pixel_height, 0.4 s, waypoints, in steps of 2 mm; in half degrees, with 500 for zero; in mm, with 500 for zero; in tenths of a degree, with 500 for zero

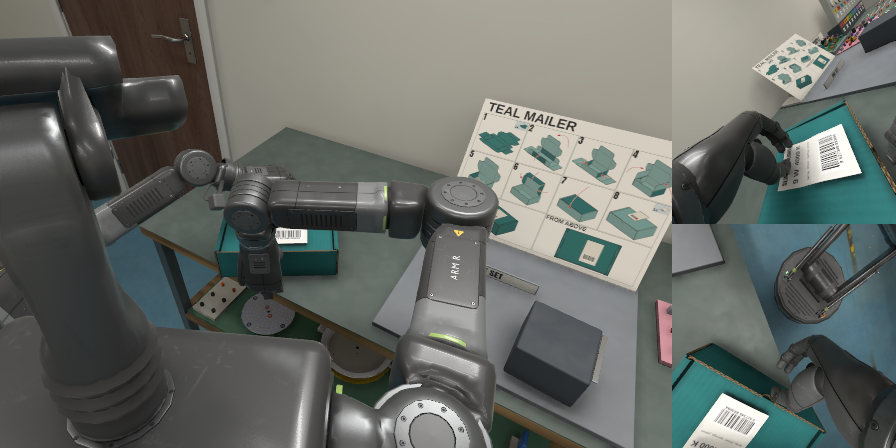R -105 581 546, -3 71 71, 4 71 -71, 28, tips 15 25 124, 23 68 126, 6 69 125, -10 41 66, -21 39 60. L -82 546 693, 41 90 14, -86 44 -28, 13, tips 8 -33 123, 23 -61 125, 7 -61 125, -10 -40 66, -21 -39 59. Base. Camera 1441, 2 65 76, 100 -3 0

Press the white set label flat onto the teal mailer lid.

R273268427500500500501t500500500i500500499m500501500r500500500l500500500 L290222442499500501521t509521503i500500500m500500500r499500500l500500500 B500500500
